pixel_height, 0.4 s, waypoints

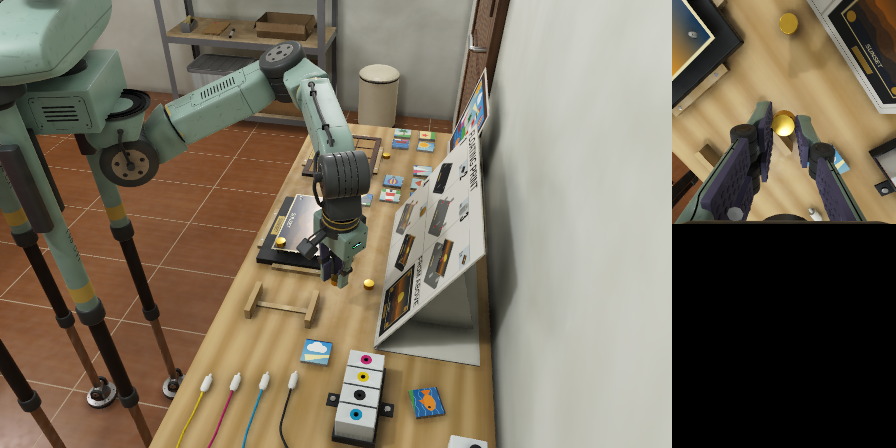R 8 655 675, -3 99 14, 65 13 -75, 20. Base. Camera 757, 1 62 78, 100 -1 0

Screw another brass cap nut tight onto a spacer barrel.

R334239103500442501492 B500500500
